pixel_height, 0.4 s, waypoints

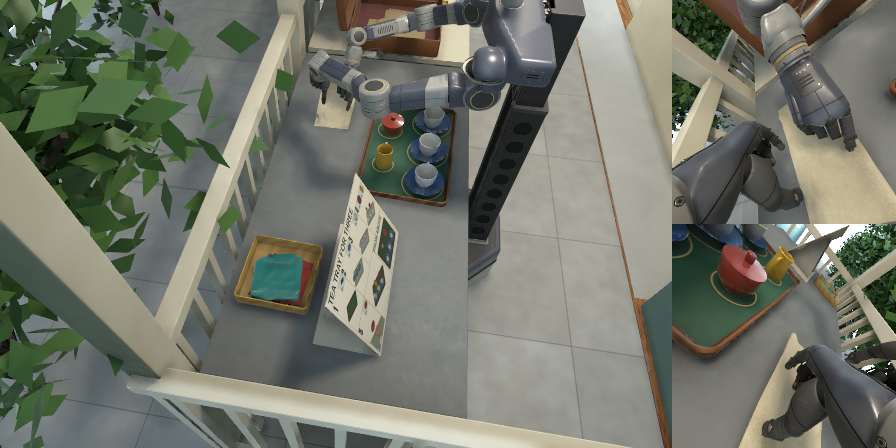R 53 1247 1477, -10 99 1, -14 -1 -99, 57, tips 15 -2 124, 15 96 125, 6 43 74, -10 40 66, -21 39 60. L -48 1185 1435, -4 100 -5, 1 -5 -100, 41, tips 15 -8 124, 15 -85 126, 6 -43 74, -10 -40 66, -22 -39 60. Base. Camera 1270, 0 82 57, 100 0 0

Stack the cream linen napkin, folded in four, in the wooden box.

R349101015500500500499t500500500i500499500m500500500r500500500l500500500 L323093085t500500500i500500500m500500500l500500500 B500500500
